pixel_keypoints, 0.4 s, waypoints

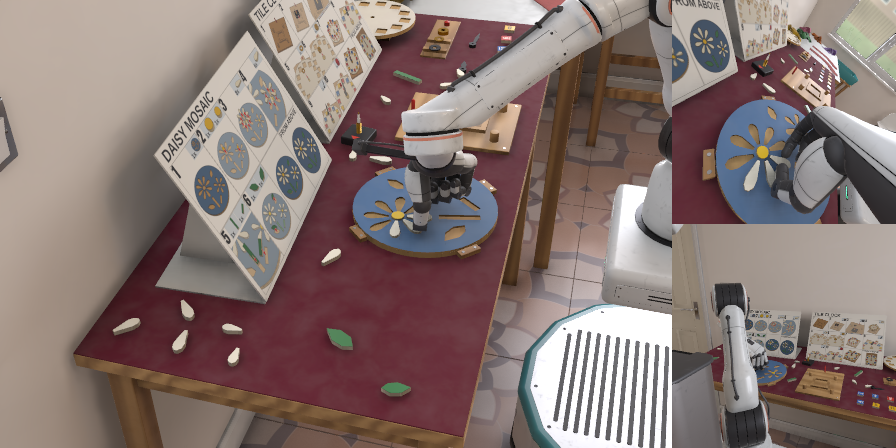R 155 -9 1577, 0 81 59, 25 -57 78, 3, tips 24 47 155, 26 82 157, 9 62 97, -14 58 87, -30 57 78. Base. Camera 969, -3 -79 -61

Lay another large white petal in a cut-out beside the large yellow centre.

R591386493585482490588465497t500491500i499511500m500500503r500500503l500499503
